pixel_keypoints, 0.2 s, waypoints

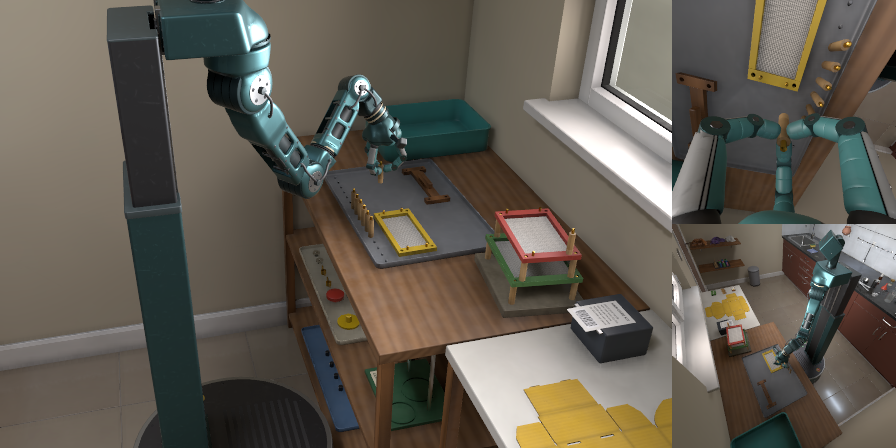R 117 -135 2016, 0 86 52, -100 1 0, 9, tips 0 -13 136, 11 6 135, -11 6 136. Base. Camera 1056, 0 -85 -52

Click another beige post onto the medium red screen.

R580361470582425471574426471t500503498i495497496m506497496 B500500500
